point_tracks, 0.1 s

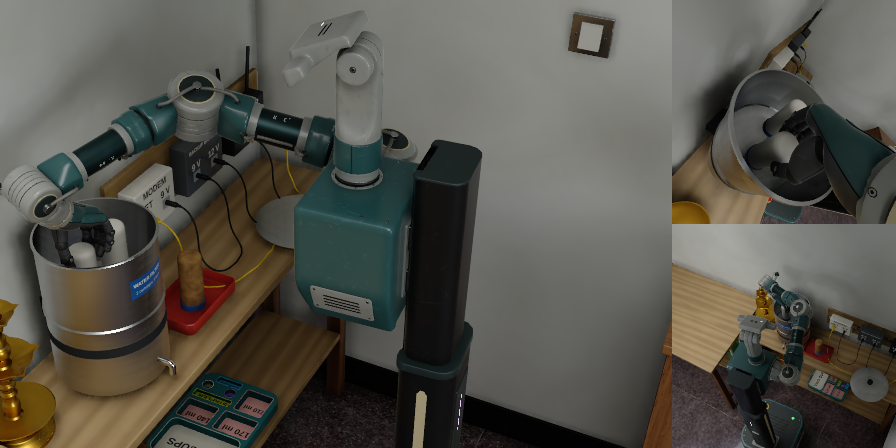R -453 55 1771, 0 82 57, 38 -52 76, 42, tips 13 18 124, 21 75 125, 4 75 126, -12 69 122, -28 71 110. Base. Camera 1331, 1 -83 -56
0: (68.8, 197.2, 1.703)
1: (68.4, 263.9, 1.748)
2: (88.8, 244.6, 1.795)
3: (0.013, 0.018, 0.124)
4: (0.021, 0.075, 0.125)
5: (0.004, 0.075, 0.126)
6: (-0.012, 0.069, 0.122)
7: (-0.028, 0.071, 0.110)
base: (0.000, 0.000, 0.000)

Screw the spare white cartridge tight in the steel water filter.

0: (68.1, 197.3, 1.704)
1: (68.2, 261.0, 1.755)
2: (87.8, 247.7, 1.788)
3: (0.019, 0.040, 0.120)
4: (0.020, 0.064, 0.123)
5: (0.004, 0.067, 0.124)
